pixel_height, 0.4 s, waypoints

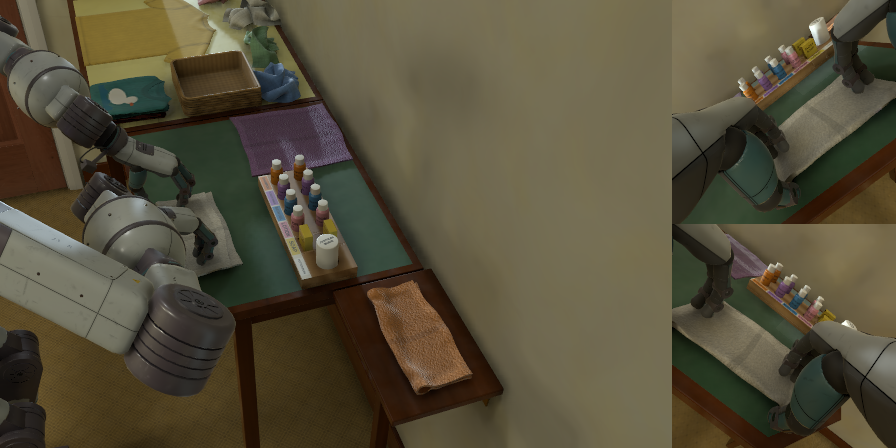R -279 1099 1071, 6 100 2, 89 -6 46, 49, tips 21 23 153, 30 92 154, 6 92 154. L -343 1099 1245, 6 100 2, -98 7 -20, 48, tips 22 -23 153, 30 -92 154, 6 -92 154. Base. Camera 1134, 2 68 73, 100 -3 0

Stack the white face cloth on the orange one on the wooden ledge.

R181260028500500500501t500500500i500500500m500500500 L164204027500500502501t500501500m500500501 B500500500
